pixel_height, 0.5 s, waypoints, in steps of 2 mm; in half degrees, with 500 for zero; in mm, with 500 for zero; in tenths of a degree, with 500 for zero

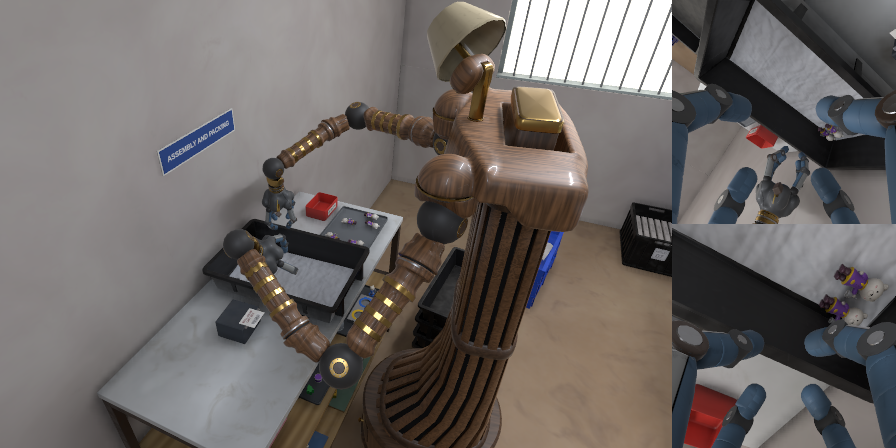R -228 1112 1589, 3 98 18, -79 -9 61, 55, tips 0 -37 179, 38 0 179, 0 37 179, -38 0 179. L -189 971 1141, 25 76 60, -37 65 -66, 81, tips 0 51 179, 51 0 179, 0 -50 179, -51 0 179. Base. Camera 2067, 0 58 82, 100 0 0

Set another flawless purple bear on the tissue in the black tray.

R316206481489436492501t500500500i500500500m499500500r500500500 L276263548500500500501t500500500i500500500m500500500r499500500 B500500500
